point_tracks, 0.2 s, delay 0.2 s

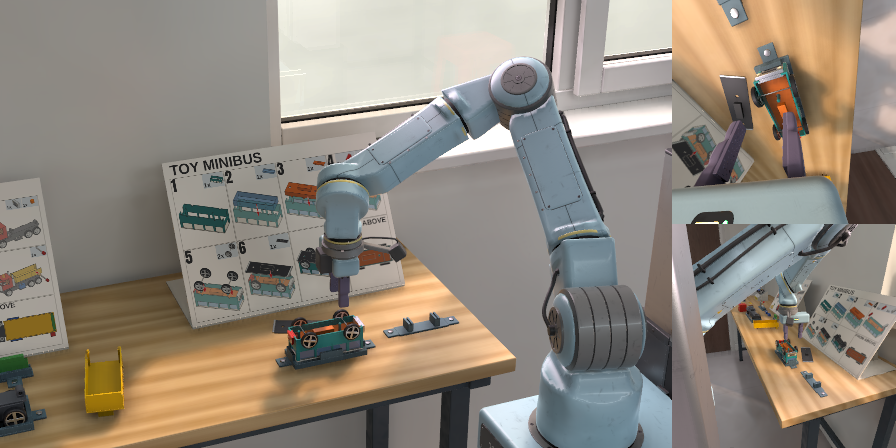R 11 125 1854, 0 90 43, 27 41 -87, 45. Camera 1016, 0 -90 -43
0: (341.8, 232.9, 1.803)
1: (336.6, 288.3, 1.883)
2: (347.1, 306.5, 1.826)

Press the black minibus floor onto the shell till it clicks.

0: (311.9, 237.9, 1.874)
1: (312.5, 293.9, 1.944)
2: (313.0, 305.8, 1.905)
